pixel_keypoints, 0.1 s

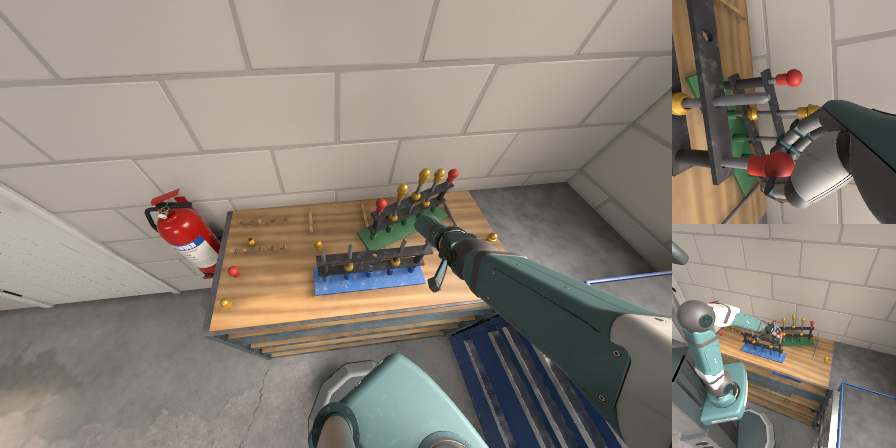R 263 31 608, 49 20 85, -52 -72 47, 22, tips 15 27 124, 24 63 125, 6 65 126. Base. Head 53 54. Camera 763, 0 -58 -81

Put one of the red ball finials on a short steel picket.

R588507516598524519591513508t500518495i499492498m499489495 B500500500
